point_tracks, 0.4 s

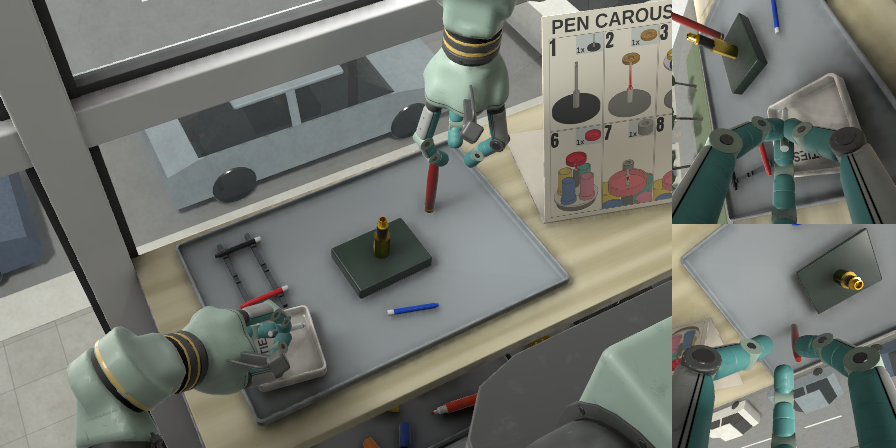R 144 -89 919, 2 63 78, -84 -41 36, 22, tips 0 -19 147, 16 10 147, -17 9 147. L -67 127 901, 55 -6 83, 43 88 -22, 1, tips 0 6 145, 5 -3 146, -12 -7 146. Base. Camera 832, -2 -63 -78
0: (466.3, 70.1, 0.826)
1: (471.3, 155.5, 0.912)
2: (439.7, 142.2, 0.927)
3: (0.000, -0.019, 0.147)
4: (0.016, 0.010, 0.147)
5: (-0.017, 0.009, 0.147)
10: (207.0, 352.2, 0.802)
11: (281.6, 339.6, 0.899)
12: (274.1, 323.2, 0.903)
13: (0.000, 0.006, 0.145)
14: (0.005, -0.003, 0.146)
15: (-0.012, -0.007, 0.146)
base: (0.000, 0.000, 0.000)

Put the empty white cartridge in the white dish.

0: (466.4, 70.0, 0.826)
1: (471.4, 155.6, 0.911)
2: (439.6, 142.1, 0.927)
10: (207.5, 357.3, 0.810)
11: (281.0, 343.8, 0.907)
12: (274.0, 328.5, 0.912)
13: (0.000, 0.008, 0.145)
14: (0.006, -0.003, 0.146)
15: (-0.013, -0.007, 0.146)
